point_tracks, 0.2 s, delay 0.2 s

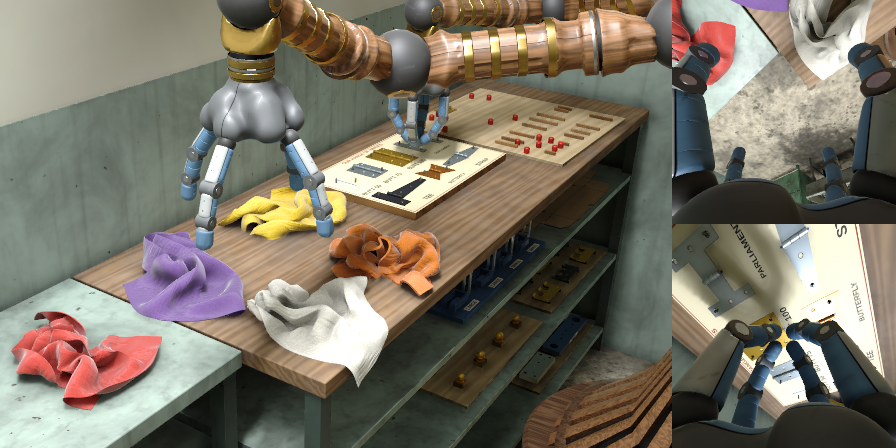R 183 -200 1990, -1 90 44, -32 42 -85, 16, tips 0 -18 179, 18 0 179, 0 18 179, -18 0 179. L -110 -23 1184, -2 90 43, 49 -36 79, 195, tips 0 110 179, 110 0 179, 0 -110 179, -110 0 179. Base. Camera 746, 2 -90 -43
0: (418.6, 83.8, 1.937)
1: (417.8, 132.4, 2.005)
2: (413.9, 137.6, 1.975)
3: (0.000, -0.018, 0.179)
4: (0.018, 0.000, 0.179)
5: (0.000, 0.018, 0.179)
6: (-0.018, 0.000, 0.179)
10: (251.5, 120.9, 1.132)
11: (295.1, 179.8, 1.269)
12: (204.8, 235.5, 1.098)
13: (0.000, 0.110, 0.179)
14: (0.110, 0.000, 0.179)
15: (0.000, -0.110, 0.179)
16: (-0.110, 0.000, 0.179)
base: (0.000, 0.000, 0.000)

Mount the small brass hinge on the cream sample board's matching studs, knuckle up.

0: (427.0, 72.6, 2.024)
1: (427.7, 119.7, 2.091)
2: (420.5, 124.0, 2.064)
10: (251.7, 120.8, 1.133)
11: (295.1, 179.8, 1.269)
12: (204.8, 235.3, 1.098)
